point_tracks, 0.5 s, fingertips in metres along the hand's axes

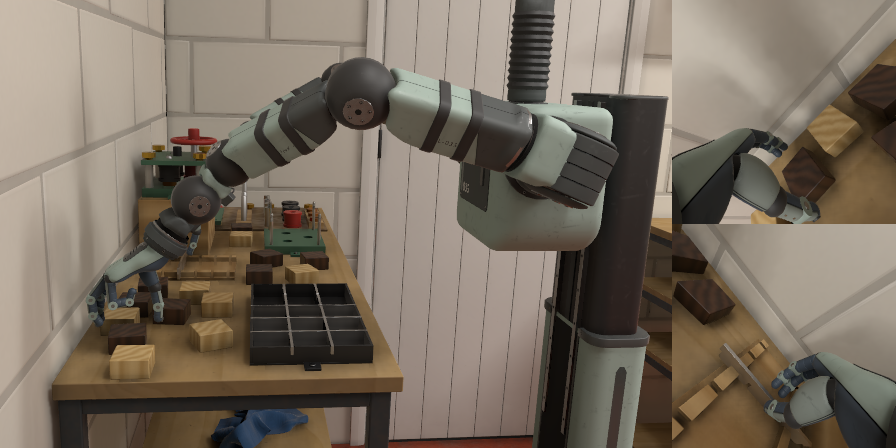R -316 53 1367, -4 97 23, -99 -1 -12, 13, tips 13 26 105, 20 53 105, 5 52 105, -8 33 56. L -305 136 977, -4 98 22, 97 -1 24, 70, tips 13 2 105, 20 -80 105, 5 -81 105, -8 -34 56. Base. Camera 404, 3 -98 -22
0: (181.2, 191.7, 1.340)
1: (190.2, 249.0, 1.369)
2: (173.7, 248.8, 1.365)
3 thumb: (0.013, 0.026, 0.105)
4 index: (0.020, 0.053, 0.105)
5 middle: (0.005, 0.052, 0.105)
6 ring: (-0.008, 0.033, 0.056)
10: (126.2, 235.9, 0.951)
11: (159.8, 313.6, 0.988)
12: (96.1, 316.3, 0.966)
13 thumb: (0.013, 0.002, 0.105)
14 index: (0.020, -0.080, 0.105)
15 middle: (0.005, -0.081, 0.105)
16 ring: (-0.008, -0.034, 0.056)
base: (0.000, 0.000, 0.000)

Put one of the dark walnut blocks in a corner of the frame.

0: (180.7, 199.0, 1.343)
1: (189.7, 256.0, 1.373)
2: (173.2, 255.9, 1.369)
10: (125.9, 236.2, 0.951)
11: (159.8, 313.9, 0.988)
12: (95.9, 316.6, 0.966)
14 index: (0.020, -0.081, 0.106)
